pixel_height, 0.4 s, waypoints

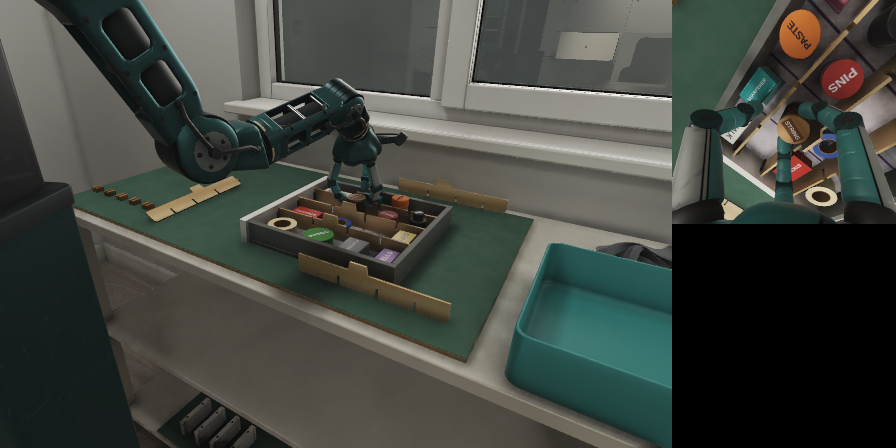R 53 338 848, 8 98 20, -37 21 -90, 48, tips 0 -37 153, 25 14 154, -27 16 154. Base. Camera 407, 0 43 90, 100 -1 0

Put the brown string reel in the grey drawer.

R358195067500500500486t500500500i494497498m506497498 B500500500
